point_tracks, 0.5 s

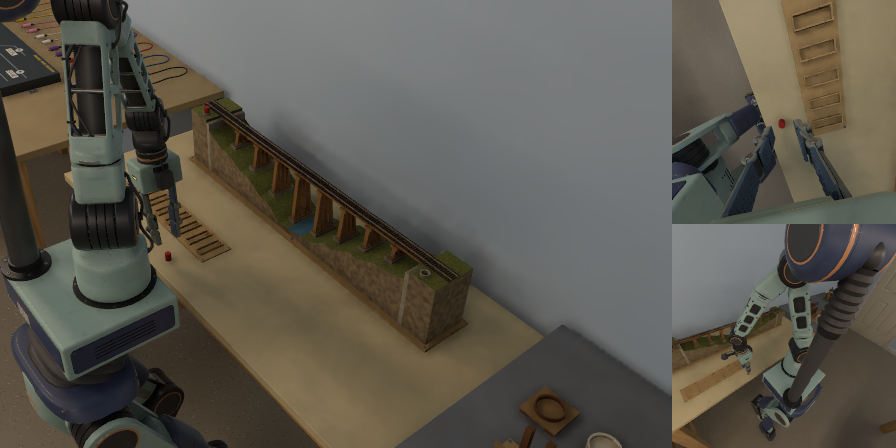R -376 15 1651, 2 84 54, 76 -36 54, 36. Base. Camera 1112, 6 -79 -61
0: (156.2, 182.6, 1.587)
1: (153.2, 234.7, 1.636)
2: (175.5, 225.4, 1.666)
base: (0.000, 0.000, 0.000)

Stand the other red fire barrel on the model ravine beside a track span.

0: (156.0, 191.9, 1.592)
1: (152.9, 243.6, 1.642)
2: (175.1, 234.3, 1.672)
